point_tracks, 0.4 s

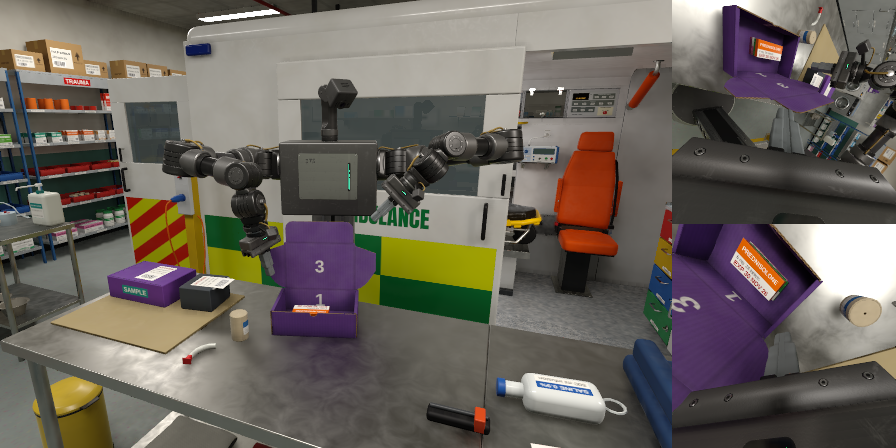R -193 137 1138, 22 92 34, -60 40 -70, 0. L 115 -21 1129, -71 67 23, -70 -70 -13, 0. Base. Camera 586, -1 -97 -26
0: (257.0, 232.5, 1.097)
1: (271.1, 268.4, 1.145)
2: (266.2, 271.7, 1.131)
10: (405.9, 187.1, 1.101)
11: (372.3, 213.3, 1.128)
12: (377.1, 218.1, 1.130)
base: (0.000, 0.000, 0.000)

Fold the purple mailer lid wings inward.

0: (231.7, 225.6, 1.126)
1: (255.0, 258.6, 1.162)
2: (249.0, 261.9, 1.159)
10: (371.8, 181.0, 1.120)
11: (338.6, 205.7, 1.146)
12: (343.2, 210.7, 1.149)
